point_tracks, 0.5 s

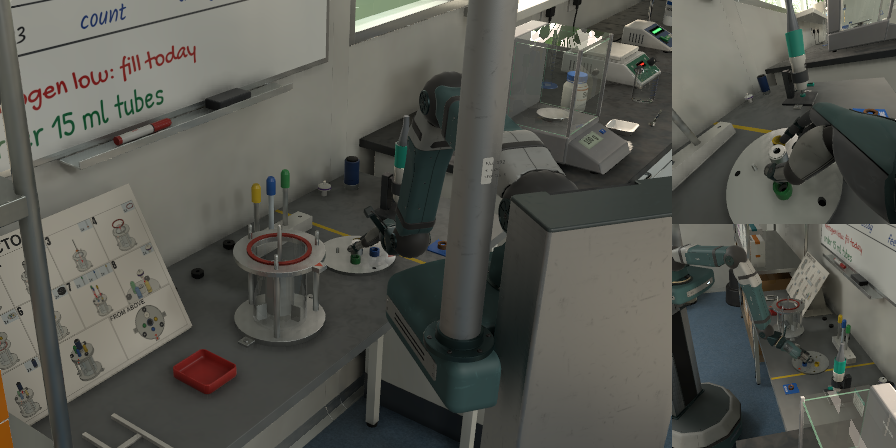R 52 42 1965, -71 33 63, 51 -38 77, 24, tips 15 20 124, 15 74 125, 6 43 74. Base. Camera 956, 2 -89 -45
0: (398.8, 224.4, 1.890)
1: (353.5, 245.8, 1.948)
2: (363.1, 238.1, 1.982)
3: (0.015, 0.020, 0.124)
4: (0.015, 0.074, 0.125)
5: (0.006, 0.043, 0.074)
base: (0.000, 0.000, 0.000)

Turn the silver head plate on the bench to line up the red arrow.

0: (387.8, 205.2, 1.903)
1: (354.9, 245.8, 1.948)
2: (360.7, 237.2, 1.985)
3: (0.015, 0.019, 0.124)
